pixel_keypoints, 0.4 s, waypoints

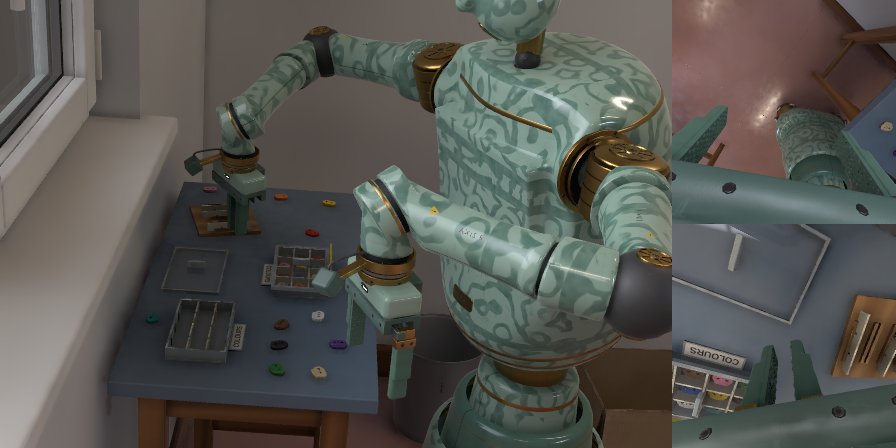R -180 2 1862, -8 86 50, -57 -45 68, 16. L 48 167 1251, -7 90 43, -39 -42 82, 110. Base. Camera 868, 7 -90 -42

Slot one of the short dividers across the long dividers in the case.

R397390550397483543393472545 L547574500517662500562746500 B500500500
